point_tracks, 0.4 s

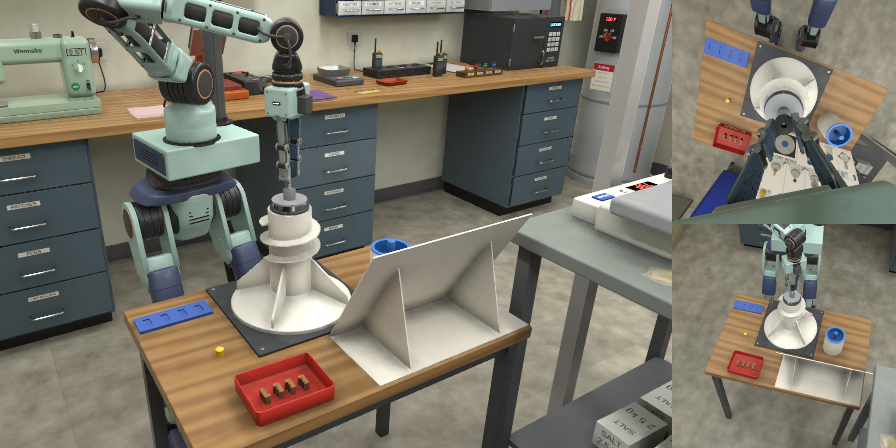R -102 -121 1274, -1 92 40, 41 -36 84, 28. Base. Camera 737, 1 -92 -40
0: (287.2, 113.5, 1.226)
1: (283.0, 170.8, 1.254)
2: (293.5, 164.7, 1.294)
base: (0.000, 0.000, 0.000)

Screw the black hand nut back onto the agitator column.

0: (287.3, 118.3, 1.230)
1: (286.2, 173.5, 1.270)
2: (290.6, 170.9, 1.286)
